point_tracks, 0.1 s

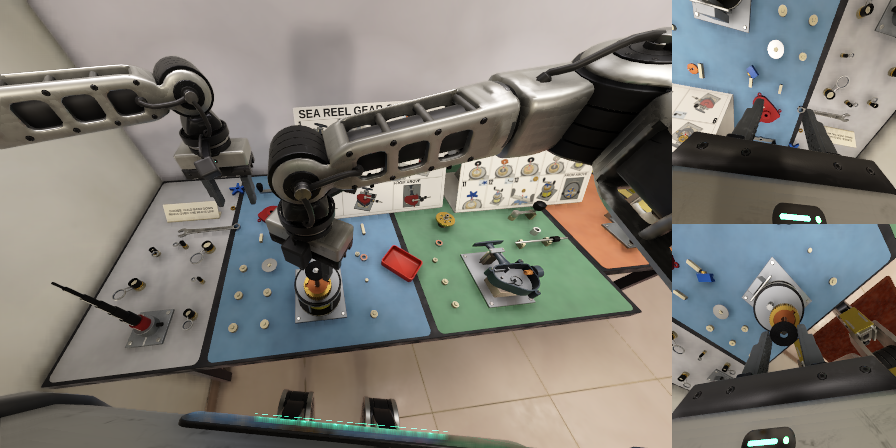R -36 75 386, 0 64 77, 89 34 -29, 37. L -208 -53 466, 0 64 77, -99 9 -7, 55. Base. Head 4 50. Camera 1305, 0 -64 -77
0: (307.7, 221.5, 0.294)
1: (300.4, 259.9, 0.395)
2: (328.8, 273.1, 0.378)
10: (210.7, 145.2, 0.374)
11: (216.8, 199.0, 0.464)
12: (253.6, 196.1, 0.469)
base: (0.000, 0.000, 0.000)
head: (0.071, 0.874)

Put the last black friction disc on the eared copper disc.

0: (307.9, 222.8, 0.296)
1: (302.9, 261.8, 0.395)
2: (326.3, 272.6, 0.382)
10: (210.7, 145.2, 0.374)
11: (216.7, 199.0, 0.464)
12: (253.5, 196.2, 0.469)
